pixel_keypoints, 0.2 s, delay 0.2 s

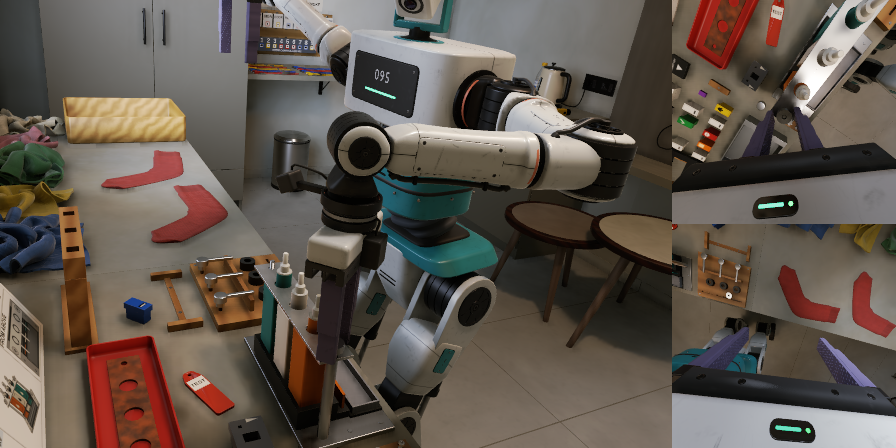R -213 -372 1217, -10 91 40, -53 -39 75, 128. L -3 150 710, -10 91 39, 36 -33 87, 37. Base. Camera 1362, 10 -91 -40

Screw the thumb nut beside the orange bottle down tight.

R403155500 L507549500500669478493681523 B500500500
